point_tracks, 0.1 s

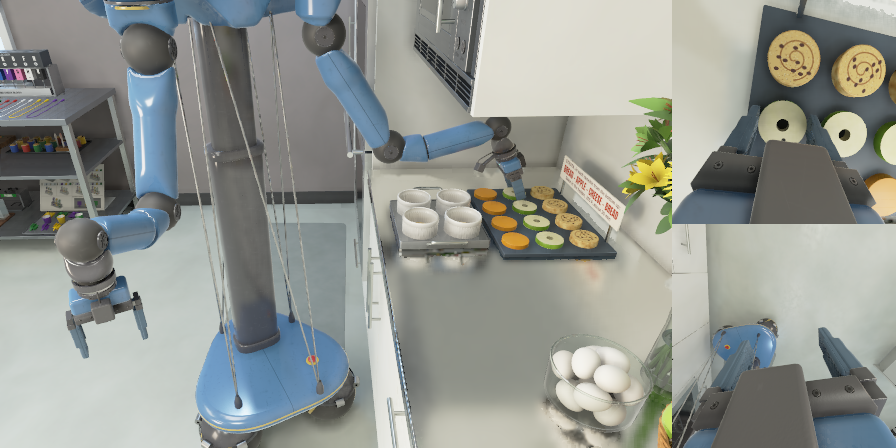R -423 220 899, 1 87 50, -89 24 -40, 94. L 563 -106 1472, 42 78 46, 2 50 -87, 67. Base. Camera 680, -1 -87 -50
0: (97.0, 288.3, 0.840)
1: (144.7, 328.8, 0.922)
2: (80.6, 348.9, 0.877)
10: (505.6, 156.5, 1.417)
11: (520.1, 195.4, 1.435)
12: (510.5, 183.2, 1.510)
base: (0.000, 0.000, 0.000)

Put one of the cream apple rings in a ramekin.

0: (96.9, 288.4, 0.840)
1: (144.7, 328.8, 0.922)
2: (80.5, 348.9, 0.877)
10: (505.5, 152.3, 1.408)
11: (519.9, 191.2, 1.427)
12: (510.7, 179.7, 1.499)
